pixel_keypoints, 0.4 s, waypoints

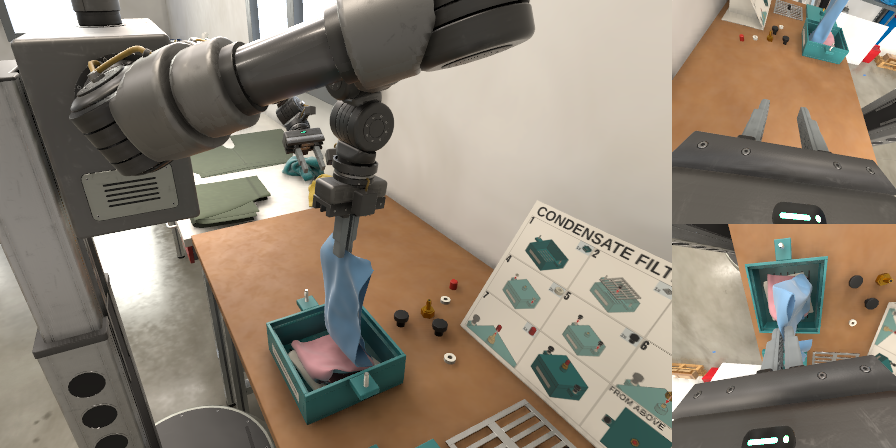R 11 40 713, -13 91 40, 80 -14 58, 4. L -62 -160 1198, 34 84 -43, -92 19 -35, 40. Base. Camera 1454, 0 -88 -48

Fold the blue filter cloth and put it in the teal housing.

R512446506495548504504545500 L464365500 B500500500
